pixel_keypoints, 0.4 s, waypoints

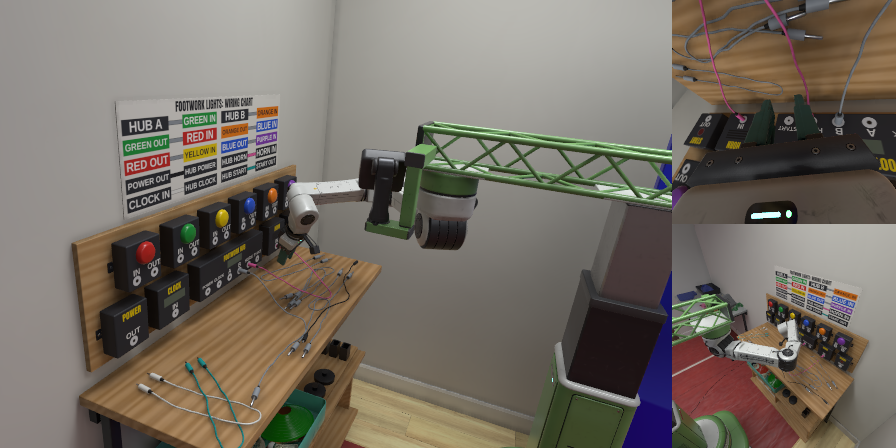R -169 111 1480, -33 67 67, -49 48 -73, 30. Base. Camera 753, 9 -94 -33

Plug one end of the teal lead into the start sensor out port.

R436540409433572413421584411 B500500500
